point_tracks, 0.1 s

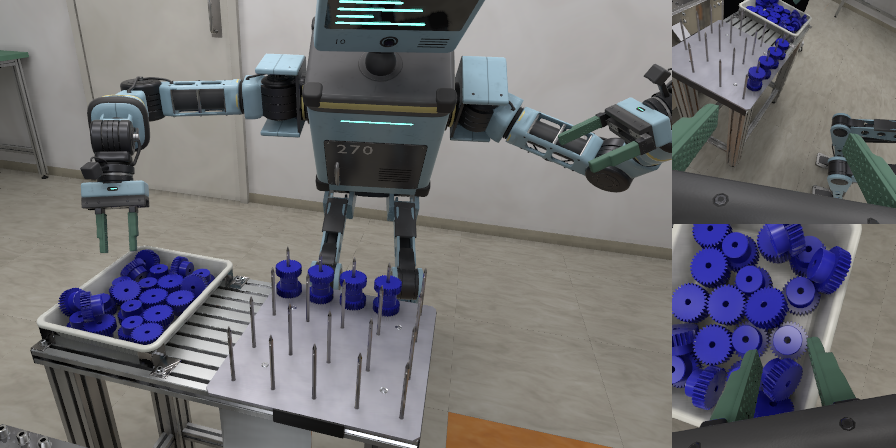R -414 42 918, 7 100 -5, -98 6 -19, 41. L 428 -129 842, -88 42 22, -3 -52 86, 110. Base. Camera 555, 3 -90 -44
0: (114.6, 182.5, 0.924)
1: (134.6, 244.0, 0.924)
2: (100.5, 246.2, 0.913)
10: (650.4, 116.9, 0.815)
11: (563.7, 135.6, 0.898)
12: (598.3, 164.5, 0.786)
base: (0.000, 0.000, 0.000)

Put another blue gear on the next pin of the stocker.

0: (115.1, 193.5, 0.928)
1: (135.1, 254.6, 0.927)
2: (101.2, 257.1, 0.916)
10: (650.2, 117.0, 0.815)
11: (563.5, 135.6, 0.898)
12: (598.1, 164.5, 0.786)
